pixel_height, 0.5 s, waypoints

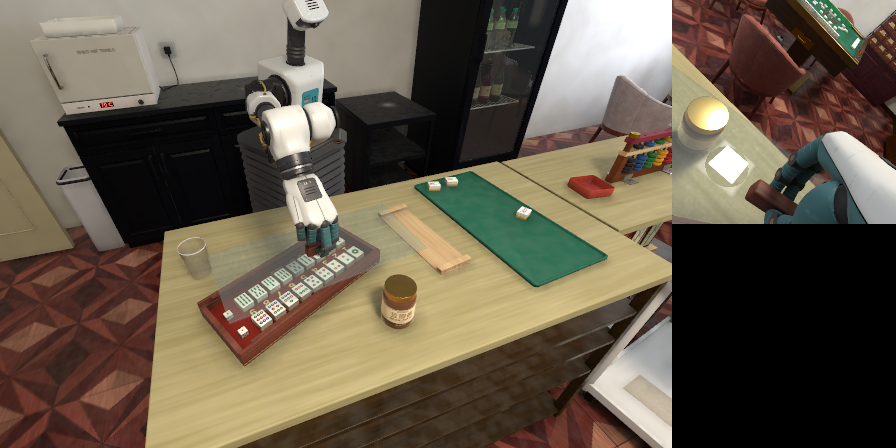R -39 414 494, -4 100 4, 49 5 -87, 12, tips 16 32 124, 23 59 126, 6 59 124, -10 43 56, -22 42 51. Base. Camera 611, -2 60 80, 100 3 0

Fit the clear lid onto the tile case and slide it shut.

R320242198500500500488t502513496i499492497m500495498r500500500l501500501 B492487504
